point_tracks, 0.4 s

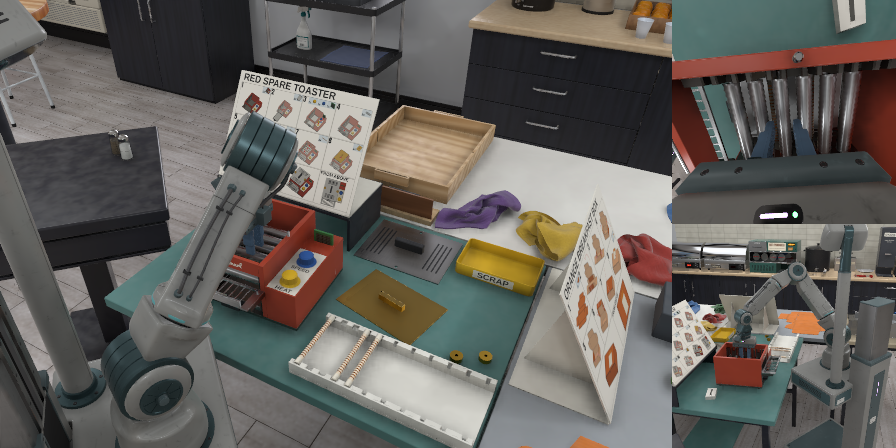R -190 50 1298, 1 81 58, 44 -52 73, 26. Base. Camera 913, 0 -82 -58
0: (248.8, 201.4, 1.229)
1: (248.4, 249.8, 1.282)
2: (259.1, 239.0, 1.315)
base: (0.000, 0.000, 0.000)

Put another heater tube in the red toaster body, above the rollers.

0: (252.9, 177.7, 1.171)
1: (251.0, 229.1, 1.225)
2: (263.8, 219.0, 1.257)
